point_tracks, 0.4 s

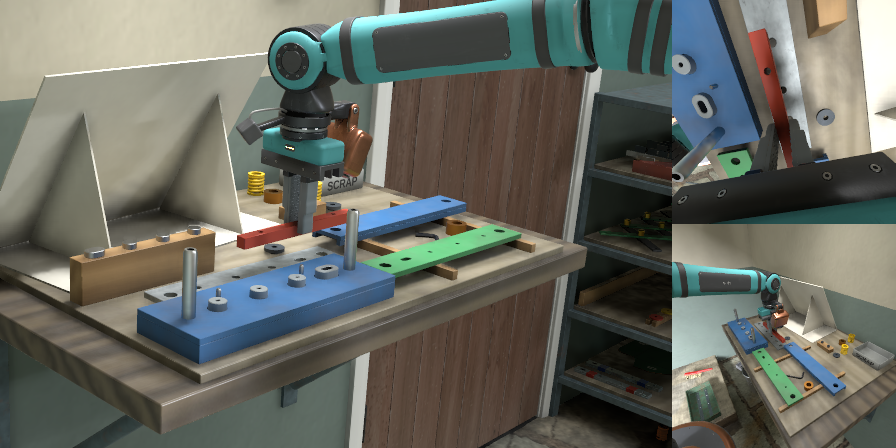R -51 -3 1413, -7 95 30, -73 -25 63, 16. Base. Camera 493, 7 -95 -29
0: (302.5, 134.7, 1.377)
1: (306.7, 224.1, 1.401)
2: (288.0, 217.6, 1.424)
base: (0.000, 0.000, 0.000)

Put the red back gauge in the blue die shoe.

0: (268.7, 147.0, 1.282)
1: (269.3, 241.2, 1.310)
2: (258.4, 237.2, 1.323)
